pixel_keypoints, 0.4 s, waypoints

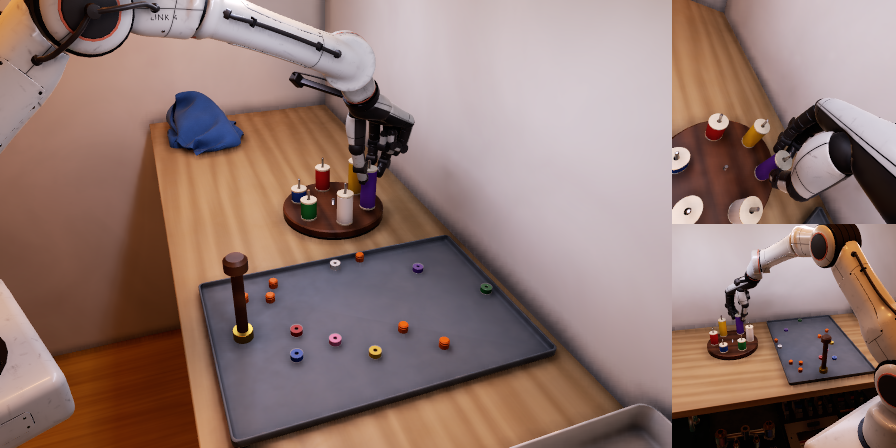R 69 -112 1106, -1 85 52, 54 -43 72, 25, tips 21 43 176, 33 89 178, 8 90 178, -15 61 79, -31 59 72. Base. Camera 603, 1 -85 -53

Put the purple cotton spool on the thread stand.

R534339502528425507535417497t500506499i499496499m500497499r500500500l501500501 B500500500
